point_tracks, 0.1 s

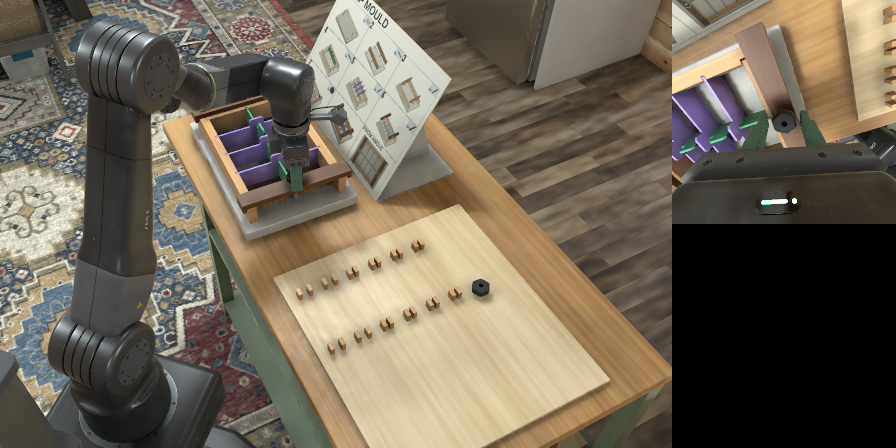R -80 -94 1399, 0 67 75, 17 73 -66, 45. Base. Camera 1084, -1 -67 -75
0: (291.2, 127.9, 1.310)
1: (291.8, 163.6, 1.420)
2: (296.3, 186.4, 1.378)
base: (0.000, 0.000, 0.000)

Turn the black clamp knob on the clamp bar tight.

0: (291.0, 127.8, 1.309)
1: (291.9, 170.6, 1.406)
2: (295.6, 179.0, 1.391)
